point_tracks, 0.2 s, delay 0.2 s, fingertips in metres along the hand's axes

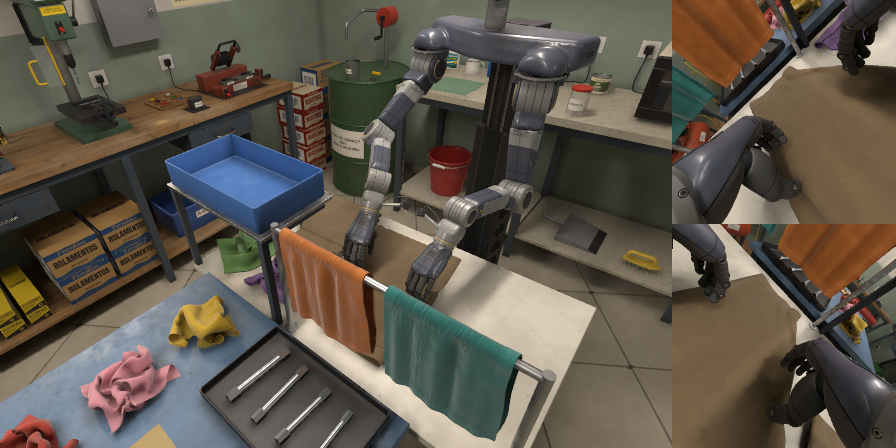R 88 104 1211, 3 82 57, -49 51 -71, 60, tips 15 9 124, 21 84 125, 4 85 125, -13 85 121, -27 87 109. L 238 175 1110, 3 82 58, 75 -40 52, 59, tips 15 -10 125, 21 -84 125, 4 -84 125, -12 -84 121, -28 -87 109. Base. Camera 845, -5 -81 -58
0: (364.4, 225.1, 1.142)
1: (369.4, 249.9, 1.239)
2: (357.9, 264.9, 1.183)
3 thumb: (0.015, 0.009, 0.124)
4 index: (0.021, 0.084, 0.125)
5 middle: (0.004, 0.085, 0.125)
6 ring: (-0.013, 0.085, 0.121)
7 little: (-0.027, 0.087, 0.109)
10: (424.2, 252.5, 1.041)
11: (428.9, 279.1, 1.131)
12: (410.7, 292.7, 1.090)
13 thumb: (0.015, -0.010, 0.125)
14 index: (0.021, -0.084, 0.125)
15 middle: (0.004, -0.084, 0.125)
16 ring: (-0.012, -0.084, 0.121)
17 little: (-0.028, -0.087, 0.109)
base: (0.000, 0.000, 0.000)

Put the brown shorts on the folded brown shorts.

0: (364.3, 225.1, 1.142)
1: (369.4, 249.9, 1.239)
2: (357.9, 264.9, 1.183)
10: (421.9, 256.7, 1.053)
11: (426.3, 282.7, 1.143)
12: (408.6, 296.5, 1.100)
16 ring: (-0.012, -0.085, 0.121)
